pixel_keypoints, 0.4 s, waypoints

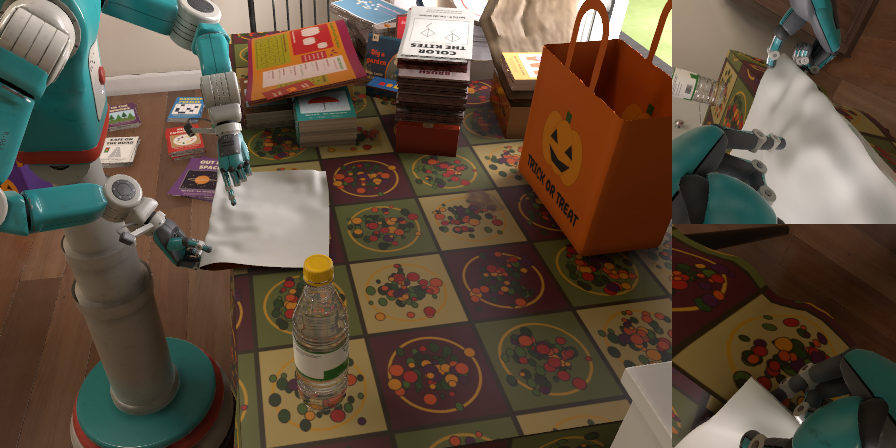R -200 52 963, 96 16 -22, 1 78 63, 12, tips 10 15 82, 11 44 83, 4 29 49, -6 27 44, -14 25 39. L -170 -62 1052, 17 77 61, -9 -60 79, 44, tips 9 8 81, 14 -69 82, 4 -23 48, -6 -23 42, -13 -23 39. Camera 1432, -1 -78 -63

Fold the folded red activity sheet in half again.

R304529500370540504372555496t499508500i500490500m500500500r500500499l500500500 L380354500401429502400462498t500501500i500499500m500500501r500501501l501500500
